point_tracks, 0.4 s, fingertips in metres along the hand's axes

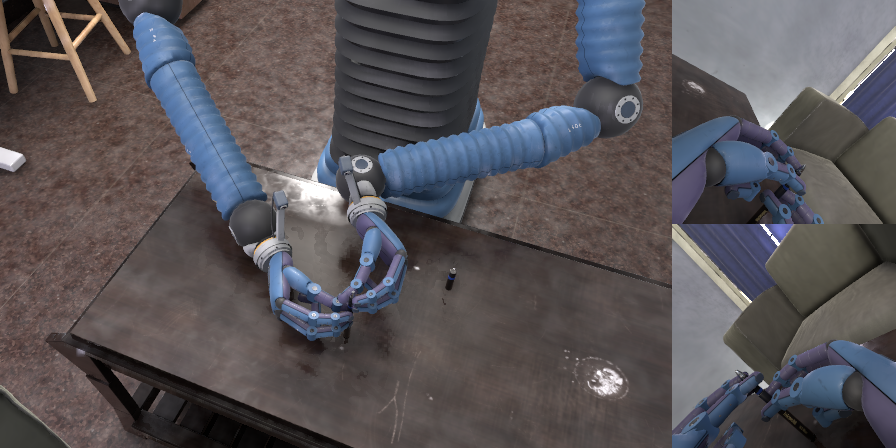R 16 132 840, 92 33 -22, -39 71 -59, 7, tips 15 31 144, 24 53 143, 6 53 142, -9 36 57. L 23 106 809, -50 72 -49, -87 -39 31, 6, tips 15 -33 144, 24 -54 142, 6 -54 142, -9 -32 65. Camera 807, 0 -64 -77
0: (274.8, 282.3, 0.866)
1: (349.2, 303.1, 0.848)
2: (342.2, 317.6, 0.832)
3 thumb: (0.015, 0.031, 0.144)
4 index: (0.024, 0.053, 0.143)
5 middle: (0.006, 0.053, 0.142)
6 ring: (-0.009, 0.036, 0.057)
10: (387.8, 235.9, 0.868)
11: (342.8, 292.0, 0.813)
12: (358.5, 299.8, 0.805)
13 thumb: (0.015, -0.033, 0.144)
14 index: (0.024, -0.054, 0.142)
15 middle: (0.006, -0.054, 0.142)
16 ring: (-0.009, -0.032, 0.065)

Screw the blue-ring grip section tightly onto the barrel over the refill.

0: (274.4, 282.4, 0.867)
1: (347.7, 305.2, 0.846)
2: (342.7, 315.8, 0.835)
3 thumb: (0.016, 0.042, 0.144)
4 index: (0.023, 0.046, 0.140)
5 middle: (0.005, 0.048, 0.140)
10: (397.9, 240.8, 0.861)
11: (345.4, 292.2, 0.812)
12: (356.4, 299.5, 0.805)
13 thumb: (0.016, -0.041, 0.143)
14 index: (0.023, -0.049, 0.140)
15 middle: (0.006, -0.048, 0.140)
16 ring: (-0.009, -0.034, 0.061)
